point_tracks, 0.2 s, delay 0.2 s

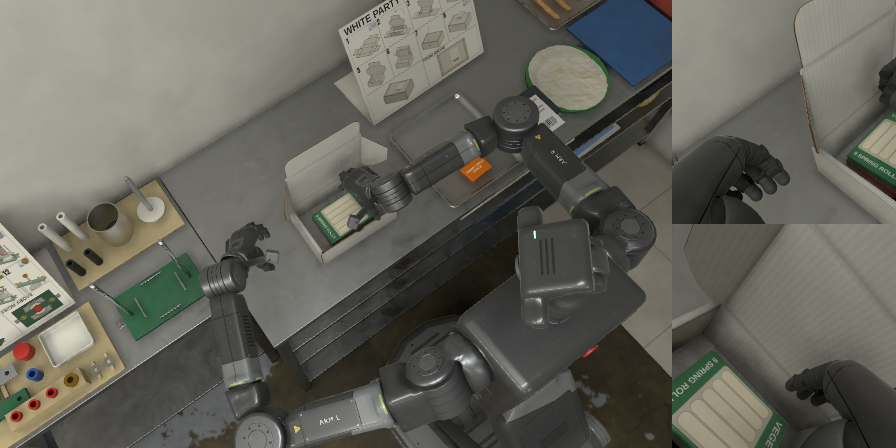R 59 -57 1467, 11 35 93, -68 -65 33, 96, tips 15 -14 122, 21 108 123, 4 108 124, -12 109 120, -28 107 101. L -159 61 1359, 37 27 89, 24 90 -37, 64, tips 15 -7 124, 21 -86 125, 4 -86 126, -12 -86 121, -28 -89 109. Base. Camera 2261, -5 -40 -91
0: (354.8, 179.5, 1.356)
1: (375.1, 215.0, 1.448)
2: (342.6, 185.2, 1.486)
3: (0.015, -0.014, 0.122)
4: (0.021, 0.108, 0.123)
5: (0.004, 0.108, 0.124)
6: (-0.012, 0.109, 0.120)
7: (-0.028, 0.107, 0.101)
10: (239.2, 236.8, 1.252)
11: (269.7, 266.5, 1.343)
12: (262.6, 233.2, 1.374)
13: (0.015, -0.007, 0.124)
14: (0.021, -0.086, 0.125)
15: (0.004, -0.086, 0.126)
16: (-0.012, -0.086, 0.121)
17: (-0.028, -0.089, 0.109)
base: (0.000, 0.000, 0.000)

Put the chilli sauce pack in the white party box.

0: (389.0, 173.6, 1.350)
1: (410.6, 203.7, 1.448)
2: (368.5, 184.9, 1.476)
3: (0.015, -0.013, 0.122)
4: (0.021, 0.109, 0.123)
5: (0.004, 0.109, 0.124)
7: (-0.028, 0.106, 0.100)
10: (239.4, 236.5, 1.252)
11: (269.9, 266.4, 1.343)
12: (262.8, 233.0, 1.374)
13: (0.016, -0.007, 0.124)
16: (-0.012, -0.087, 0.122)
